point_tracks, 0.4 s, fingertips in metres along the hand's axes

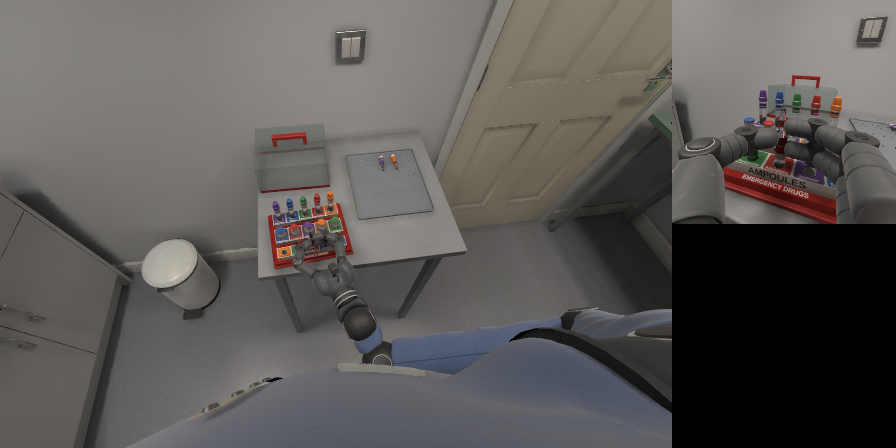R -66 41 862, -46 -73 50, 89 -39 25, 5, tips 0 -18 159, 15 9 160, -15 12 161. Base. Head -8 57. Camera 1678, 0 -54 -84
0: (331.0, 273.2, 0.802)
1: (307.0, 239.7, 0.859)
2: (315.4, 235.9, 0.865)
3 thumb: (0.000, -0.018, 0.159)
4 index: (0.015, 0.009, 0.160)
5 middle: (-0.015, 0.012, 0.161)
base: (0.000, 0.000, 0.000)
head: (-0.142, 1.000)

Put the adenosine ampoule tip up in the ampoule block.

0: (330.9, 274.3, 0.809)
1: (308.0, 240.7, 0.868)
2: (314.5, 237.8, 0.872)
3 thumb: (0.000, -0.014, 0.157)
4 index: (0.015, 0.007, 0.159)
5 middle: (-0.015, 0.008, 0.159)
head: (-0.142, 0.997)
